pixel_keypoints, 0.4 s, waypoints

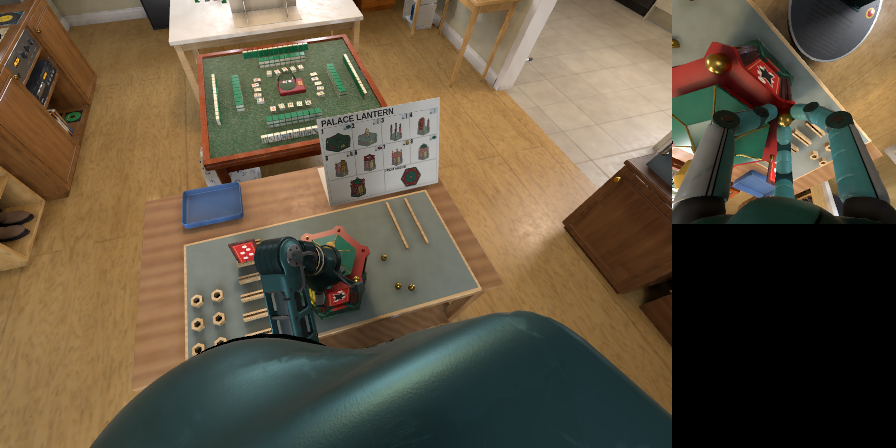R -35 152 735, 0 54 84, -86 42 -28, 20, tips 0 -18 152, 16 9 152, -15 9 152. Base. Head -37 57. Camera 894, 0 -54 -84

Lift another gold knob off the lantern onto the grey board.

R482562503491590501479599504t500504500i496498500m502499500 B500500499
